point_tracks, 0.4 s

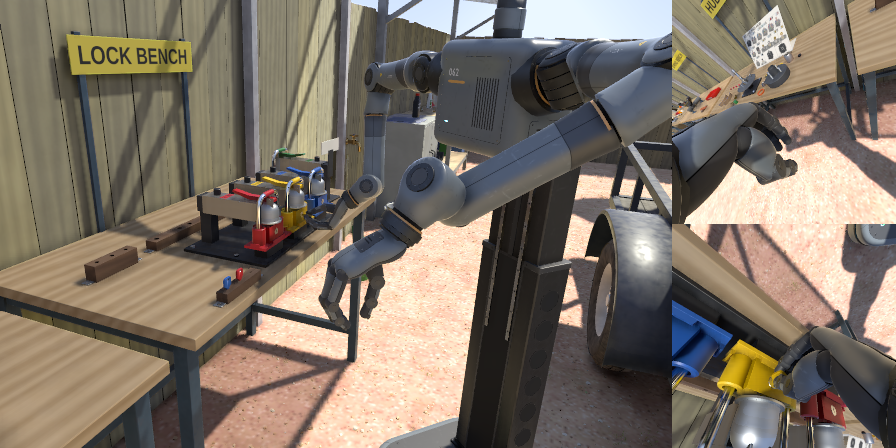R -85 -27 1591, -97 -6 24, -4 99 11, 0, tips 18 39 123, 24 56 125, 6 53 125, -13 47 121. L 25 132 743, -3 94 33, 97 -6 25, 24, tips 17 -27 124, 25 -67 125, 6 -67 125, -14 -67 121. Base. Camera 1437, 3 -94 -33
0: (344.8, 217.0, 1.563)
1: (309.1, 211.8, 1.590)
2: (308.9, 217.9, 1.592)
3: (0.018, 0.039, 0.123)
4: (0.024, 0.056, 0.125)
5: (0.006, 0.053, 0.125)
6: (-0.013, 0.047, 0.121)
10: (354.9, 236.0, 0.704)
11: (365.4, 308.2, 0.749)
12: (337.7, 311.2, 0.738)
13: (0.017, -0.027, 0.124)
14: (0.025, -0.067, 0.125)
15: (0.006, -0.067, 0.125)
16: (-0.014, -0.067, 0.121)
base: (0.000, 0.000, 0.000)

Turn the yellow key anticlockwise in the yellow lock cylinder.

0: (344.4, 214.8, 1.555)
1: (308.4, 211.7, 1.584)
2: (309.6, 216.8, 1.596)
3: (0.022, 0.066, 0.109)
4: (0.023, 0.036, 0.115)
5: (0.006, 0.040, 0.118)
6: (-0.012, 0.048, 0.121)
10: (355.1, 236.2, 0.704)
11: (365.7, 308.3, 0.749)
12: (337.8, 311.3, 0.737)
14: (0.026, -0.068, 0.125)
16: (-0.015, -0.067, 0.121)
base: (0.000, 0.000, -0.001)
